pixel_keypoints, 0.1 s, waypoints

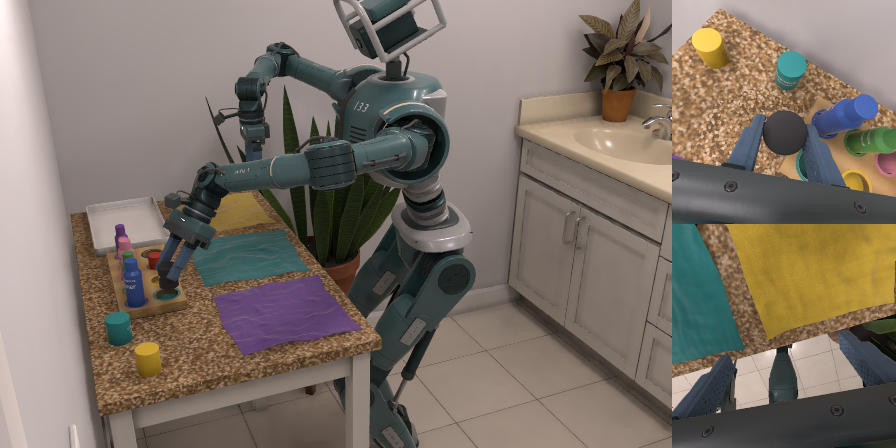R -221 -158 1909, 1 91 40, -29 -38 88, 110. L -345 95 1450, -46 89 -6, -66 -29 69, 39. Base. Camera 785, -1 -91 -40

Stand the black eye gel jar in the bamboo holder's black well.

R415347500 L362480522329544531336559530 B500500500
